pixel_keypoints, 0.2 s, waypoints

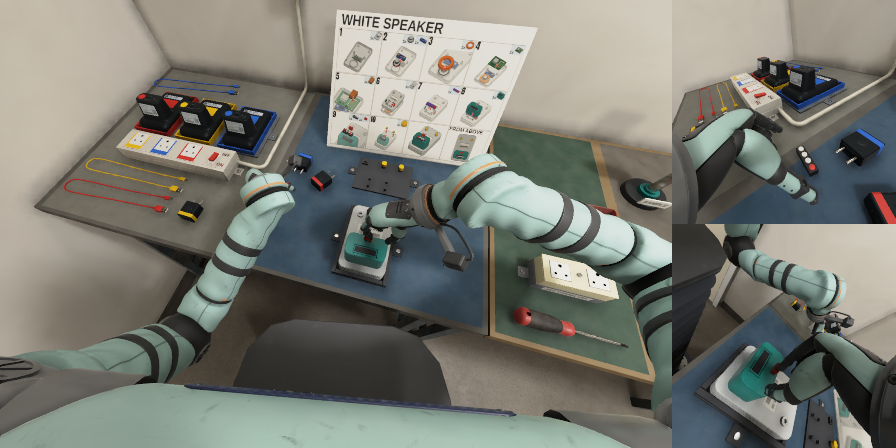R 80 25 476, -2 46 89, -95 -29 13, 13, tips 13 21 105, 13 56 105, 6 37 62. L -152 -105 620, 26 -8 96, 90 39 -22, 60, tips 13 10 103, 13 -87 104, 5 -37 63. Base. Head 4 54. Camera 539, -1 -47 -88

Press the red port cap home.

R553470522551525515531516518t500500499i499509502m500500499 L407427502449442504426427500t500490501i500506501m500500500 B500500500
